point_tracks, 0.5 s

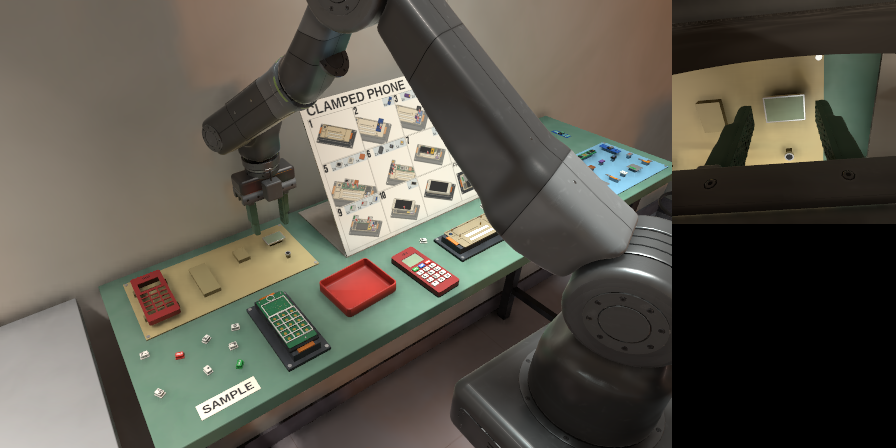R -132 -3 949, 4 81 58, 84 -35 43, 52. Base. Camera 594, -4 -81 -58
0: (261.5, 169.0, 0.879)
1: (252.9, 227.9, 0.933)
2: (285.1, 215.5, 0.964)
base: (0.000, 0.000, 0.000)

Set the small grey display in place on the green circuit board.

0: (263.1, 178.3, 0.889)
1: (254.5, 236.0, 0.944)
2: (286.3, 223.5, 0.975)
